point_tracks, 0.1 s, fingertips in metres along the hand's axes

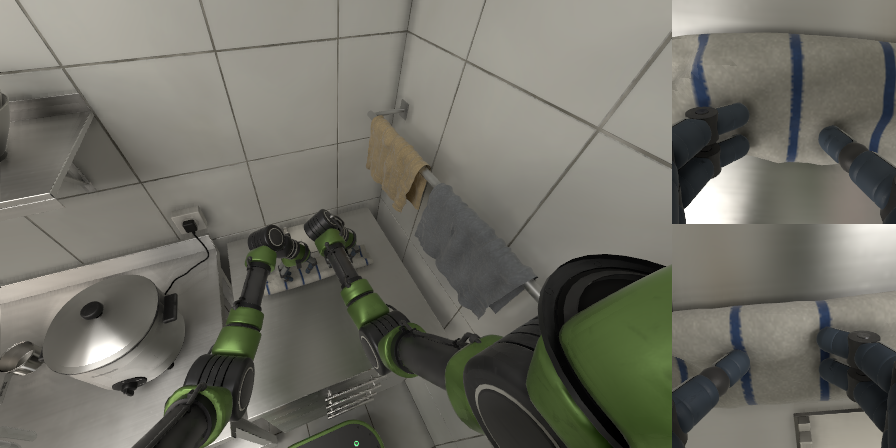R 19 127 960, -3 62 79, -94 25 -23, 45, tips 0 -32 146, 12 30 146, -12 31 147. L -126 165 925, -3 62 79, 94 -25 23, 45, tips 0 32 146, 12 -31 146, -12 -30 146. Base. Head -20 48. Camera 1115, 0 -67 -74
0: (341.9, 239.6, 0.865)
1: (348.9, 256.5, 0.967)
2: (331.6, 261.6, 0.952)
3 thumb: (0.000, -0.032, 0.146)
4 index: (0.012, 0.030, 0.146)
5 middle: (-0.012, 0.031, 0.147)
10: (294.6, 253.1, 0.831)
11: (307.1, 269.1, 0.933)
12: (288.3, 274.7, 0.918)
13 thumb: (0.000, 0.032, 0.146)
14 index: (0.012, -0.031, 0.146)
15 middle: (-0.012, -0.030, 0.146)
base: (0.000, 0.000, 0.000)
head: (-0.347, 0.838)

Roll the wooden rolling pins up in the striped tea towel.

0: (340.1, 236.6, 0.876)
1: (347.4, 253.5, 0.978)
2: (330.1, 258.6, 0.963)
3 thumb: (0.000, -0.031, 0.146)
4 index: (0.012, 0.030, 0.147)
10: (293.4, 250.1, 0.841)
11: (305.9, 265.7, 0.944)
12: (287.3, 271.3, 0.929)
14 index: (0.012, -0.030, 0.147)
15 middle: (-0.012, -0.031, 0.146)
